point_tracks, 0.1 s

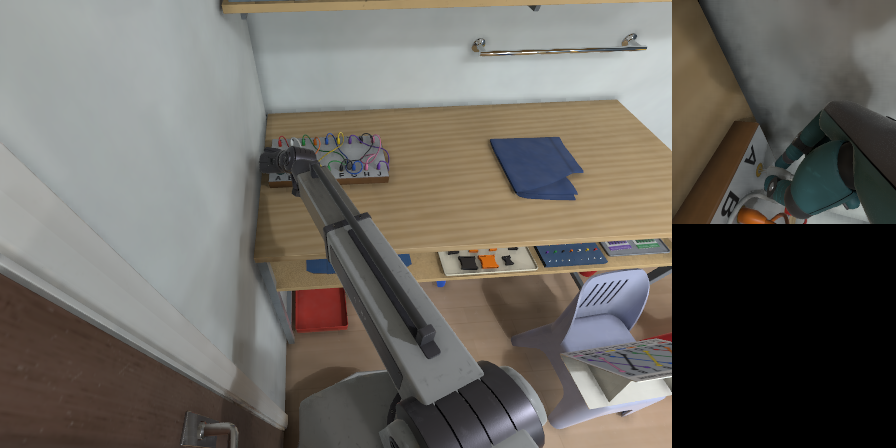R -190 -182 1035, 8 -11 99, -99 -8 7, 0, tips 17 38 122, 16 61 122, 7 33 76, -8 29 69, -17 31 61. Base. Head -5 53. Camera 1606, 0 -60 -80
0: (266.2, 164.7, 0.916)
1: (279.9, 167.5, 1.034)
2: (273.9, 167.0, 1.036)
3: (0.017, 0.038, 0.122)
4: (0.016, 0.061, 0.122)
5: (0.007, 0.033, 0.076)
6: (-0.008, 0.029, 0.069)
7: (-0.017, 0.031, 0.061)
base: (0.000, 0.000, 0.000)
head: (-0.081, 0.929)

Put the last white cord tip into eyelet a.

0: (266.4, 164.9, 0.916)
1: (280.1, 167.7, 1.035)
2: (274.1, 167.3, 1.036)
3: (0.017, 0.048, 0.118)
4: (0.017, 0.052, 0.120)
5: (0.007, 0.033, 0.075)
6: (-0.009, 0.029, 0.067)
7: (-0.016, 0.031, 0.061)
